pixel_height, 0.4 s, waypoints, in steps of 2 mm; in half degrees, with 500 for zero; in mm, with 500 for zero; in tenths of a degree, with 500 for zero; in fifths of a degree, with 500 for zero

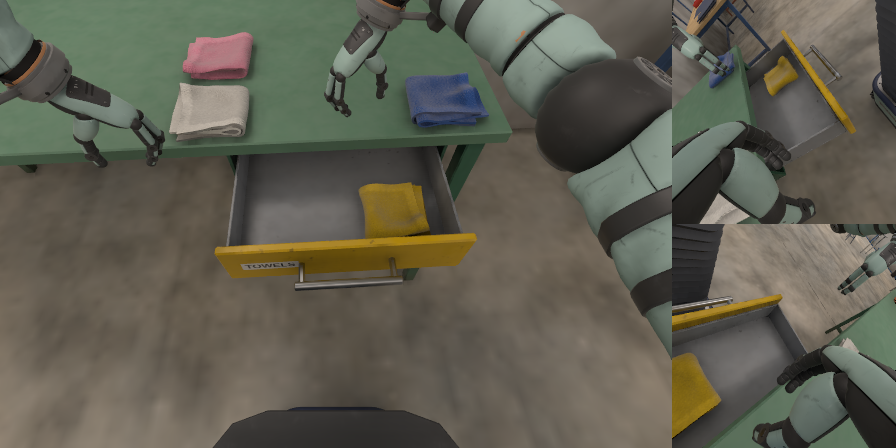R 42 340 438, 25 97 8, -91 26 -31, 46, tips 12 10 104, 17 68 105, 3 69 105. L -291 337 312, -24 97 -8, -90 -26 -34, 45, tips 13 -11 104, 18 -69 106, 3 -69 105. Base. Head 0 45. Camera 1255, 0 85 52, 100 0 0

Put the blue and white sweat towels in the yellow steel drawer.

R359099455499500500501t500500500i500500500m500500500 L126157457499500500499t500500500i500500500m500501500 B587545393 E500501
